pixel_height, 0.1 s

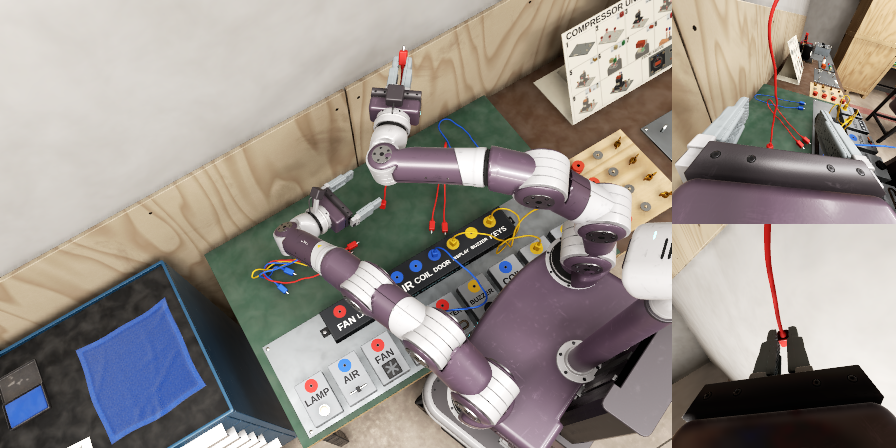R 22 951 743, 18 0 98, -98 0 18, 15. L -84 1281 637, 75 21 63, 64 -1 -76, 94. Base. Camera 1554, -11 91 39, 99 12 0

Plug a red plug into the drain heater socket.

R401059620500500500485 L361189273 B500500500
